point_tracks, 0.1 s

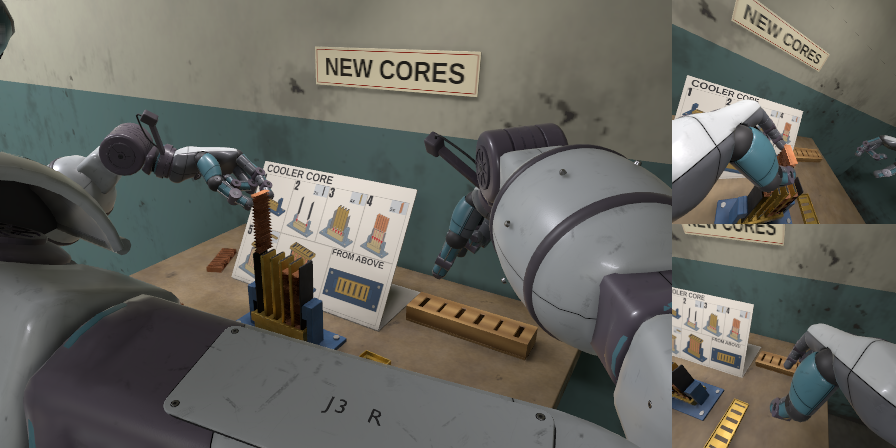R 179 50 800, -34 75 57, 57 -32 76, 38, tips 21 18 153, 21 98 155, 9 54 92. L -153 -52 988, 72 64 -26, -57 35 -74, 20, tips 22 -31 153, 22 -86 155, 9 -56 78. Base. Camera 612, -1 -93 -38
0: (492.4, 194.1, 0.732)
1: (444.5, 262.5, 0.778)
2: (459.8, 248.7, 0.822)
3: (0.021, 0.018, 0.153)
4: (0.021, 0.098, 0.155)
5: (0.009, 0.054, 0.092)
10: (211.8, 156.5, 1.019)
11: (246.5, 198.7, 0.973)
12: (261.2, 192.0, 1.003)
13: (0.022, -0.031, 0.153)
14: (0.022, -0.086, 0.155)
15: (0.009, -0.056, 0.078)
base: (0.000, 0.000, 0.000)

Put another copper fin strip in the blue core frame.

0: (492.5, 194.1, 0.732)
1: (444.7, 262.5, 0.778)
2: (459.9, 248.8, 0.822)
4: (0.021, 0.097, 0.154)
5: (0.009, 0.054, 0.093)
10: (212.4, 162.0, 1.023)
11: (249.8, 202.9, 0.983)
12: (258.8, 198.7, 1.001)
13: (0.023, -0.038, 0.152)
14: (0.023, -0.079, 0.154)
